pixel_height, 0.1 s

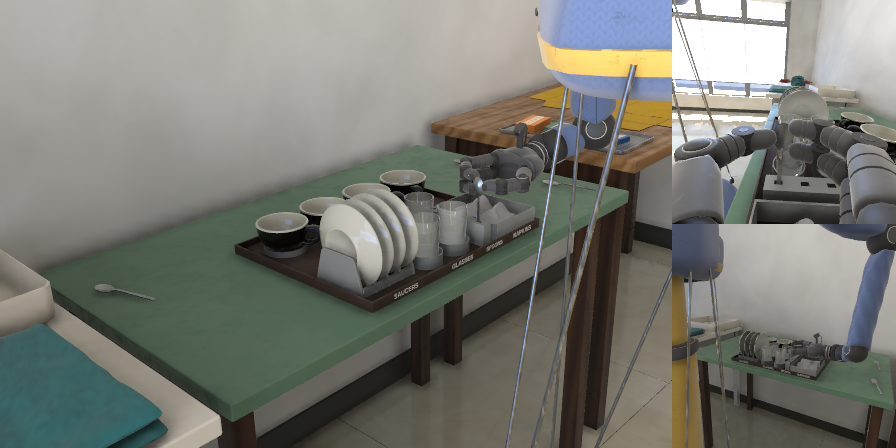R 249 492 1410, -71 6 -70, -70 0 71, 13, tips 0 -20 158, 15 14 159, -15 16 160. Base. Camera 618, -2 37 93, 100 5 0

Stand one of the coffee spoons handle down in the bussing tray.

R476187120500500500487t500503499i500497498m500497499 B500500500
